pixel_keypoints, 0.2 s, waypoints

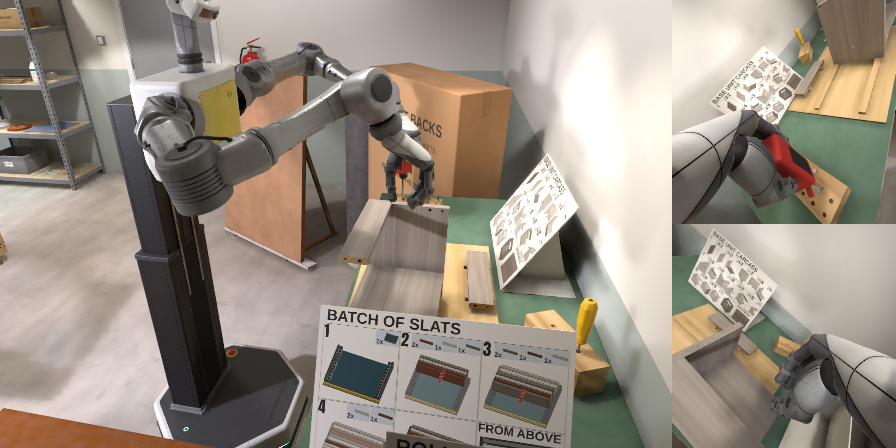R 138 -57 985, -14 86 49, 99 15 2, 20, tips 15 32 135, 25 69 136, 7 68 135, -11 69 132. L 241 -237 1683, 2 89 46, -68 -33 66, 35, tips 14 -26 134, 29 -76 136, 9 -78 135, -11 -67 130. Base. Camera 1509, -3 -89 -45

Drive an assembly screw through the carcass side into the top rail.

R578376500554456500576460500t500500500i500501500m500500500 L568348499563396496571399502t502450476i494529489m497520492r500500500
